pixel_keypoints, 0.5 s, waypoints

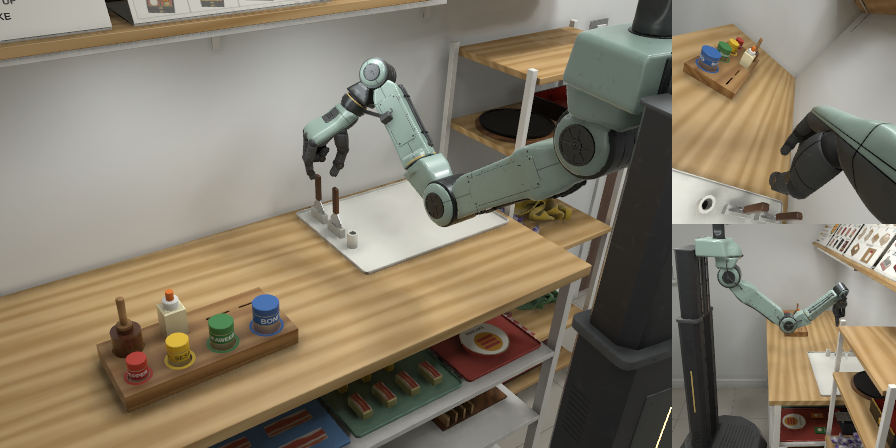R -30 -127 1630, -7 80 59, -94 14 -31, 18, tips 19 30 149, 20 83 150, 8 53 89, -14 49 80. Base. Camera 928, 2 -86 -51

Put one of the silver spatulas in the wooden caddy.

R506361535504423533498425535t501517496i502481495m500500496r500501496 B500500501
